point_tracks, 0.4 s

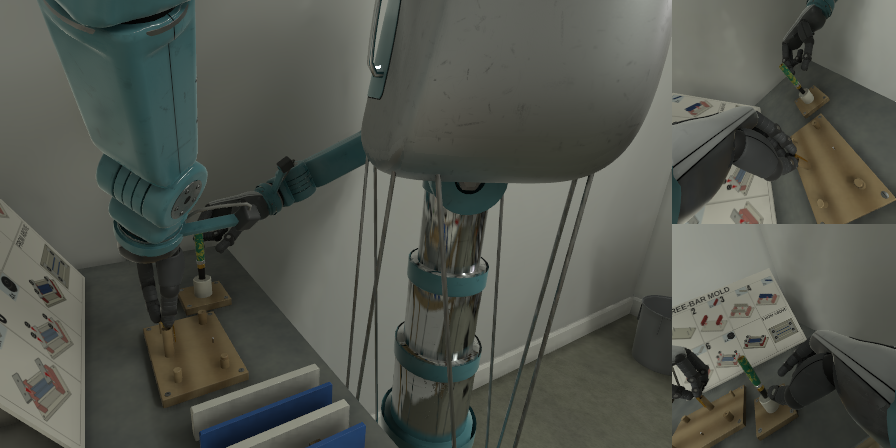R -213 36 708, -14 72 -68, -99 -8 12, 9, tips 15 30 124, 15 64 125, 7 43 74. L -213 110 516, -3 94 34, 59 29 -76, 2, tips 16 -37 124, 24 -54 125, 6 -54 125. Base. Camera 1157, 3 -94 -33
0: (232.3, 196.4, 0.790)
1: (218.5, 244.5, 0.707)
2: (202.2, 243.1, 0.710)
3: (0.015, 0.030, 0.124)
4: (0.015, 0.064, 0.125)
5: (0.007, 0.043, 0.074)
10: (152.2, 220.7, 0.476)
11: (166.2, 315.6, 0.508)
12: (161.4, 307.6, 0.525)
13: (0.016, -0.037, 0.124)
14: (0.024, -0.054, 0.125)
15: (0.006, -0.054, 0.125)
base: (0.000, 0.000, 0.000)

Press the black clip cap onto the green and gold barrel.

0: (232.3, 196.4, 0.790)
1: (218.5, 244.5, 0.707)
2: (202.3, 243.0, 0.710)
3: (0.016, 0.030, 0.124)
10: (148.5, 160.3, 0.462)
11: (163.1, 261.6, 0.495)
12: (158.6, 255.6, 0.510)
13: (0.016, -0.047, 0.120)
14: (0.023, -0.048, 0.123)
15: (0.006, -0.047, 0.122)
